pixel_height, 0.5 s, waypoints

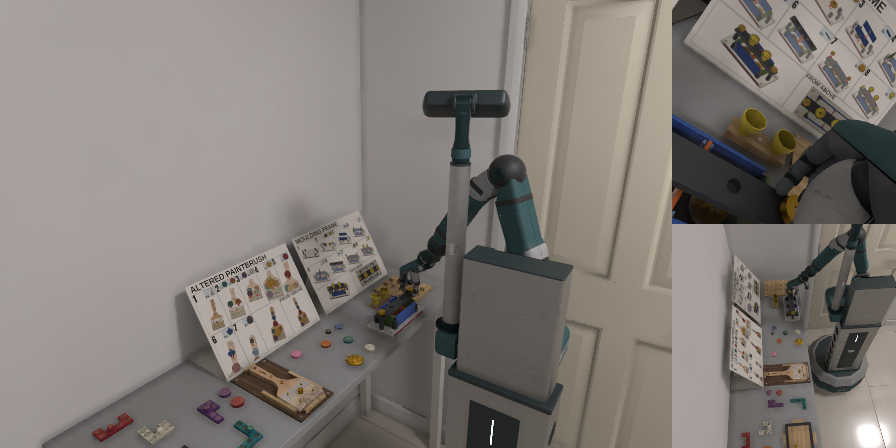R 238 786 1492, 0 100 0, -61 0 79, 17, tips 15 25 124, 15 71 126, 6 43 74. Base. Camera 870, -1 33 94, 100 3 0

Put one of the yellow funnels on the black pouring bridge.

R400284103509481494514t500490500i500507500m500500500 B500500500
